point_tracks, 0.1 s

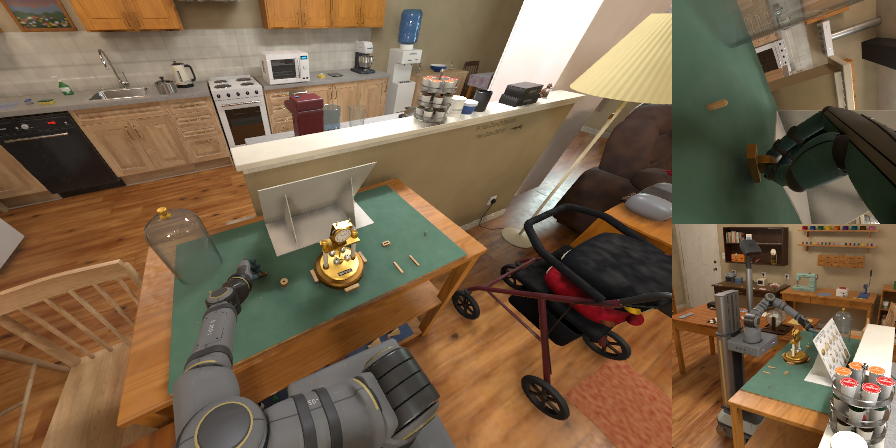R -254 156 731, 29 28 91, -36 -85 38, 1, tips 13 30 104, 20 45 106, 5 42 104. Base. Camera 660, 0 -73 -68
0: (230.9, 266.9, 0.622)
1: (257.9, 273.7, 0.727)
2: (256.4, 267.8, 0.735)
3: (0.013, 0.030, 0.104)
4: (0.020, 0.045, 0.106)
5: (0.005, 0.042, 0.104)
base: (0.000, 0.000, 0.000)

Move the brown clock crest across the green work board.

0: (229.8, 268.6, 0.622)
1: (256.8, 275.1, 0.728)
2: (255.4, 269.4, 0.736)
3: (0.015, 0.036, 0.103)
4: (0.019, 0.039, 0.104)
5: (0.005, 0.041, 0.104)
